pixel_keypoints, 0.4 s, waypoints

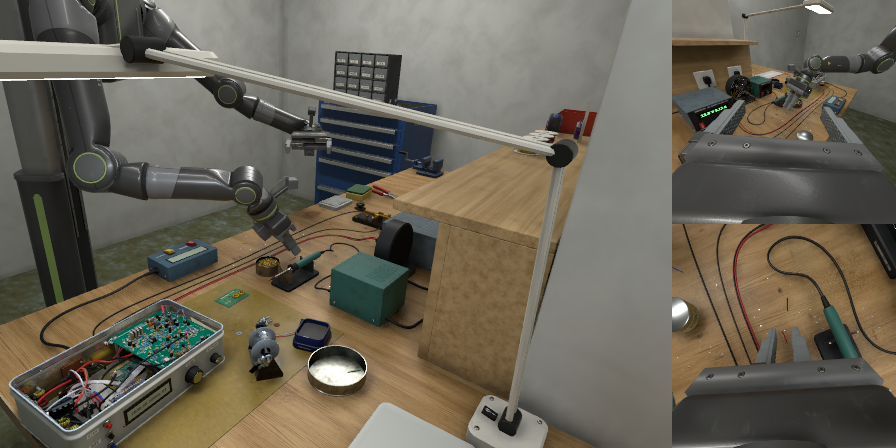R -107 57 1019, 40 67 63, 59 34 -74, 20. L -82 -223 1245, 3 45 -89, -100 -1 -3, 110. Camera 478, 6 -92 -38

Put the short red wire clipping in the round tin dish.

R432497510 L473372500450387500493388500
